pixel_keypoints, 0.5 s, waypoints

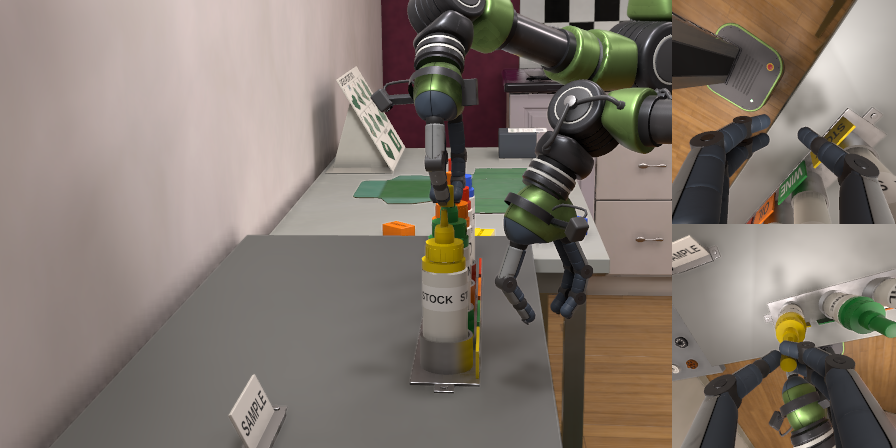R 131 -40 1223, 7 99 14, 31 -16 94, 1, tips 0 -10 144, 12 4 144, -12 13 146. L 257 102 1245, 10 96 24, -94 17 -29, 30, tips 0 24 145, 12 -23 146, -12 -23 147. Base. Camera 483, -3 -97 -23

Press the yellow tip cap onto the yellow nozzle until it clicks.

R597311502603460505606457502t500510496i500500500m500486493 L701482500686629499725616500t500499500i500499500m500500500 B500500500
